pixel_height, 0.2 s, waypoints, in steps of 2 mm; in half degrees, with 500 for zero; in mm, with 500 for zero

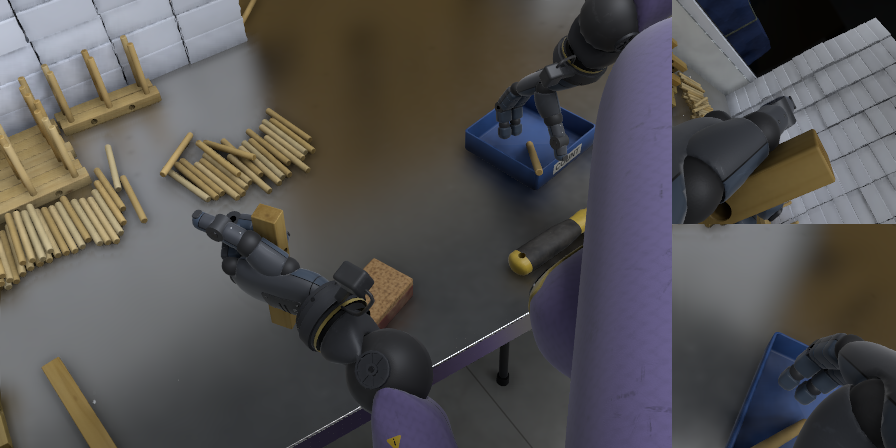R 193 705 771, -3 95 -32, -50 26 83, 83, tips 17 -12 103, 26 88 106, 7 88 106. L -121 507 495, -6 -22 97, 99 -16 3, 0, tips 59 -81 67, 26 -25 63, 7 -25 63. Camera 1515, -7 74 67, 100 10 0

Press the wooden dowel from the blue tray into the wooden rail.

R532136404499474510484t500508502i500487500m500487500 L259201504t500501501i500500491m500500490
